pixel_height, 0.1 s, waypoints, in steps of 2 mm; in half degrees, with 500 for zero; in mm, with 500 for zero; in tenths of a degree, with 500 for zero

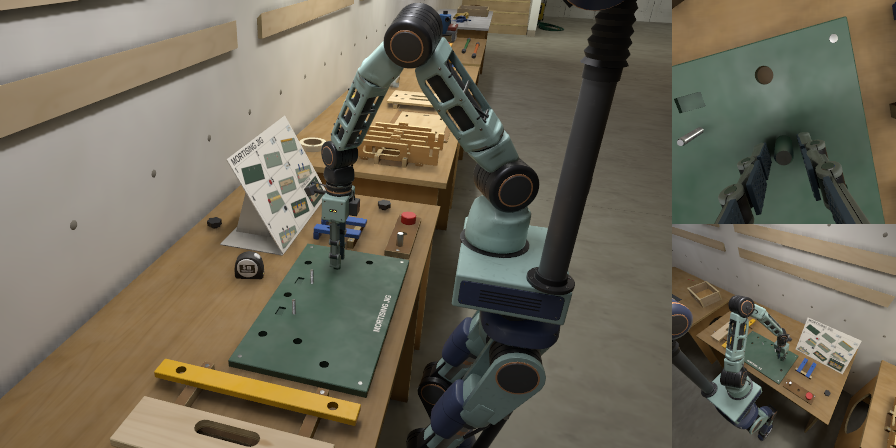R 18 720 1187, 0 100 0, 28 0 96, 33. Base. Camera 1615, 1 47 88, 100 -2 0

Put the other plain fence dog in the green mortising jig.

R337254448500500500503 B500500500
